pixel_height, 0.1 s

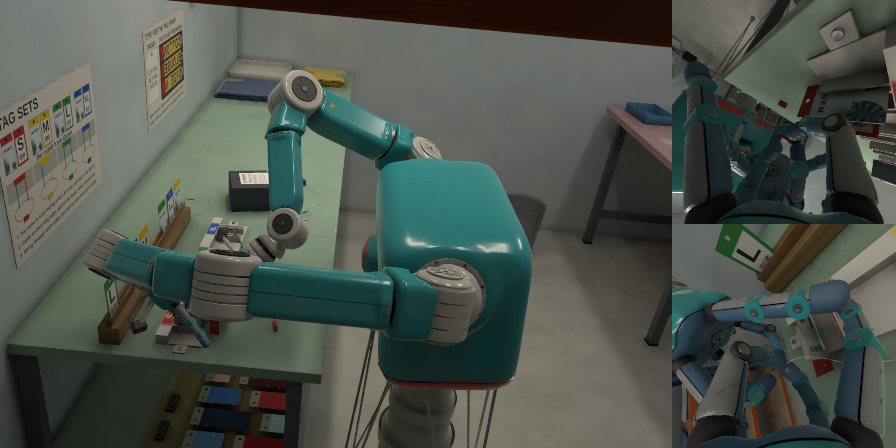R -195 702 979, -70 63 -34, 68 74 -2, 0, tips 0 -6 110, 76 0 121, 0 6 111, -76 0 122. L -185 700 967, 71 64 29, -68 73 4, 12, tips 0 13 111, 91 0 113, 0 -12 111, -93 0 112. Base. Camera 788, 4 46 89, 100 -8 0

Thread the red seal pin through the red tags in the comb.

R203302086t500506496i500500500m500491494r500500500 L205306091500500500501t500500500i503500497m500500500r498500498 B500500500
